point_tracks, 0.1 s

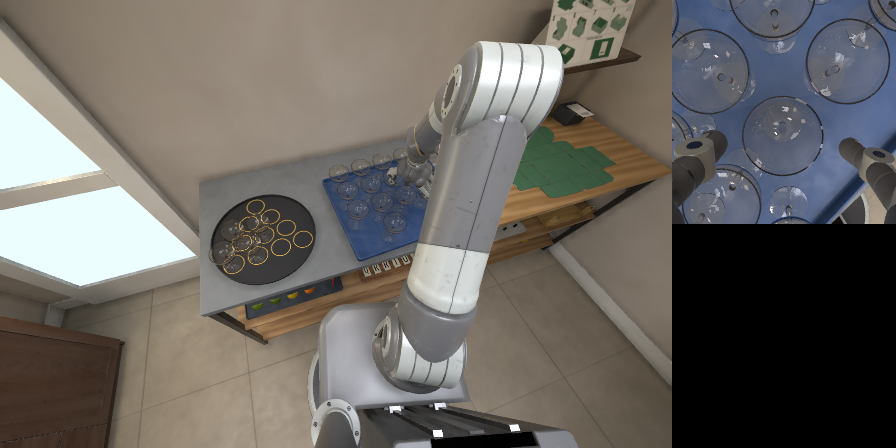R 279 -139 933, 13 35 93, 85 44 -28, 100, tips 0 -63 176, 30 123 159, 0 61 178, -30 125 157. Camera 858, 0 -55 -84
0: (412.6, 169.8, 0.822)
1: (392.9, 180.9, 0.950)
2: (422.2, 193.2, 0.916)
3: (0.000, -0.063, 0.176)
4: (0.030, 0.123, 0.159)
5: (0.000, 0.061, 0.178)
6: (-0.030, 0.125, 0.157)

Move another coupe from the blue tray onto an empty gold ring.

0: (412.6, 170.2, 0.823)
1: (393.1, 181.0, 0.952)
2: (422.4, 193.4, 0.918)
3: (0.000, -0.064, 0.176)
4: (0.030, 0.126, 0.156)
